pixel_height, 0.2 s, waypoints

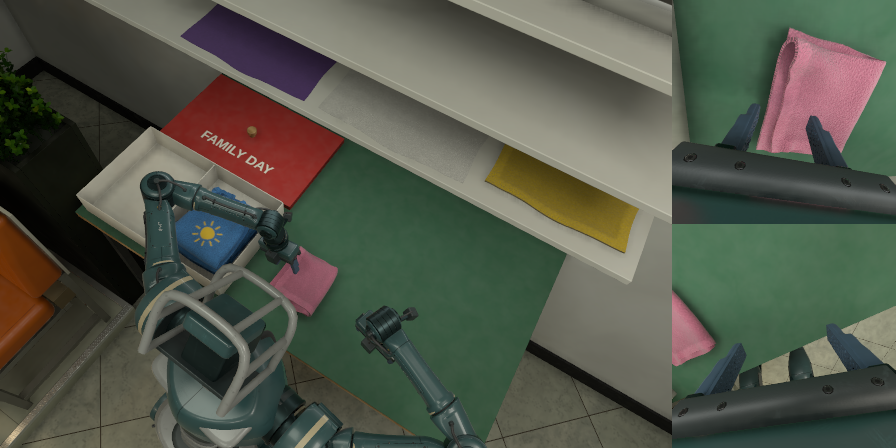R 166 1240 359, 4 100 9, 68 3 -73, 101. L -75 1363 625, 18 98 -11, 83 -21 -51, 58. Base. Camera 1420, 5 87 49, 100 -5 0

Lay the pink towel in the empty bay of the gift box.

R375342179 L285265049 B500500500
